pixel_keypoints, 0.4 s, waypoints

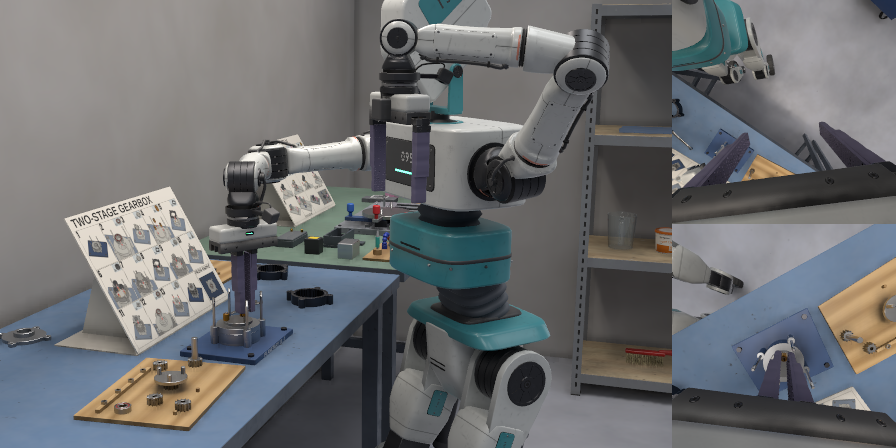R -181 163 1778, 0 98 20, -81 12 -58, 11. L 107 -59 1551, 0 98 20, 44 18 -88, 128. Base. Camera 1450, 0 -98 -20

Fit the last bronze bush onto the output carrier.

R407535500413621498404623502 L560344500 B500500501
